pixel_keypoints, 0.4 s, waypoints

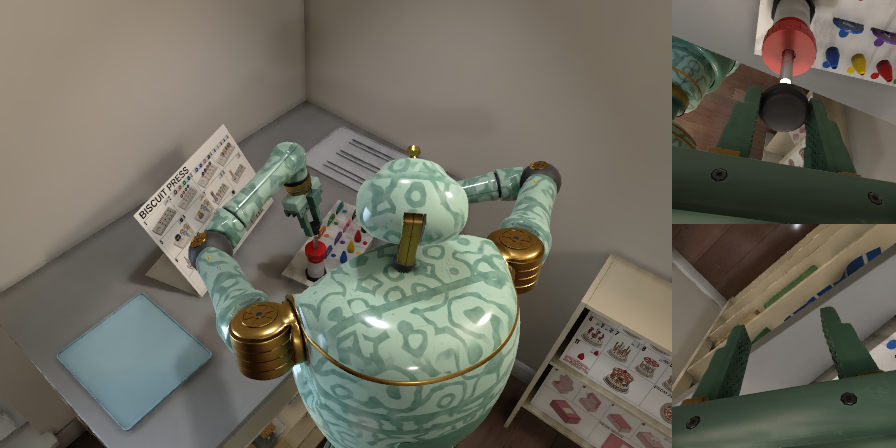R 192 89 1446, -2 68 73, -91 29 -30, 58. L -59 6 1357, 25 76 60, 47 -64 61, 36. Base. Camera 1215, 2 -68 -73

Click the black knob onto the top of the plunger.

R574503500 L456451517479498509469515512 B500500500
